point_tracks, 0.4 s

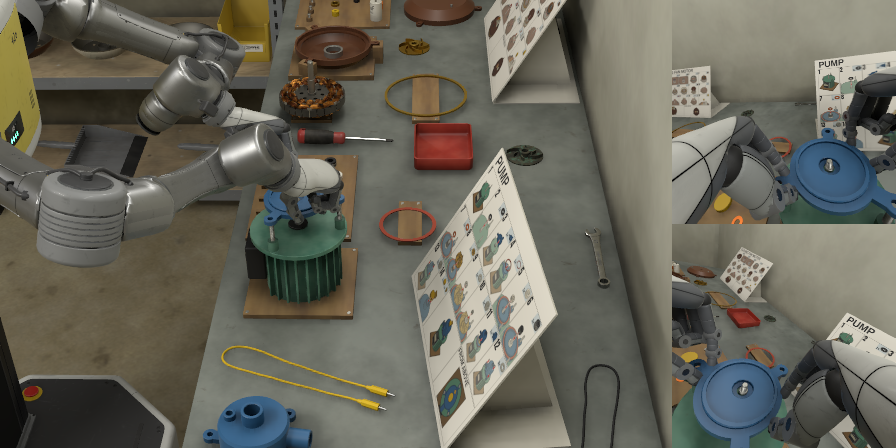R -41 -21 1824, -4 64 77, 88 -34 33, 15, tips 15 28 134, 16 71 135, 7 47 74, -11 44 66. L -96 -78 1911, 27 94 23, -89 33 -32, 3, tips 16 -37 134, 17 -64 135, 7 -49 68, -11 -46 60. Base. Camera 1246, -4 -81 -59
0: (311.8, 161.2, 1.731)
1: (300.6, 214.1, 1.818)
2: (319.2, 207.0, 1.830)
3: (0.015, 0.028, 0.134)
4: (0.016, 0.071, 0.135)
5: (0.007, 0.047, 0.074)
6: (-0.011, 0.044, 0.066)
10: (259.6, 111.6, 1.884)
11: (273.4, 180.2, 1.908)
12: (285.4, 176.0, 1.915)
13: (0.016, -0.037, 0.134)
14: (0.017, -0.064, 0.135)
15: (0.007, -0.049, 0.068)
16: (-0.011, -0.046, 0.060)
base: (0.000, 0.000, 0.000)

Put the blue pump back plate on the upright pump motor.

0: (311.5, 166.4, 1.741)
1: (304.1, 216.4, 1.831)
2: (314.8, 212.2, 1.838)
3: (0.016, 0.038, 0.132)
4: (0.017, 0.063, 0.133)
5: (0.007, 0.047, 0.069)
6: (-0.011, 0.046, 0.061)
10: (260.9, 118.2, 1.887)
11: (275.5, 186.4, 1.911)
12: (285.9, 182.6, 1.918)
13: (0.017, -0.075, 0.115)
14: (0.025, -0.026, 0.113)
15: (0.007, -0.048, 0.068)
